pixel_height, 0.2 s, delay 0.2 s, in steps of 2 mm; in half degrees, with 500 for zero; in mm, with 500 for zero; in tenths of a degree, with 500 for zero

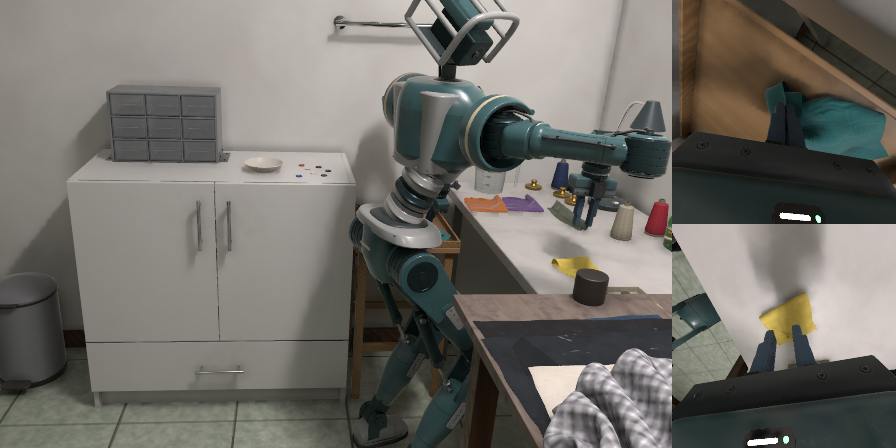R 666 531 1511, -7 100 -1, 100 7 7, 24. L 367 754 2106, -12 93 36, 34 38 -86, 2. Base. Camera 1416, 1 35 94, 100 -4 0

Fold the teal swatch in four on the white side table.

L426205353491488492498 B500500500
